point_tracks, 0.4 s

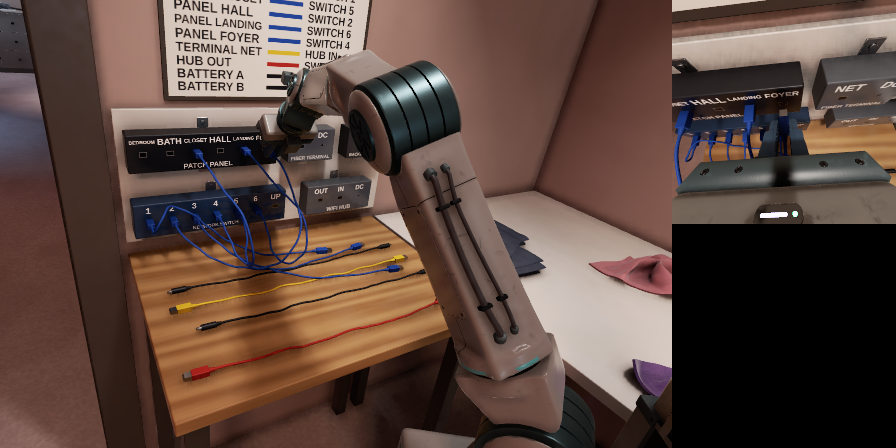R -140 -161 946, -43 31 85, 86 -13 49, 14. Base. Camera 555, 11 -89 -45
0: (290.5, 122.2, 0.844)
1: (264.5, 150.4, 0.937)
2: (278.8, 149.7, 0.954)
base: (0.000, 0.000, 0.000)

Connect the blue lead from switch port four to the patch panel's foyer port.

0: (288.9, 119.8, 0.852)
1: (266.2, 147.9, 0.948)
2: (274.6, 147.5, 0.958)
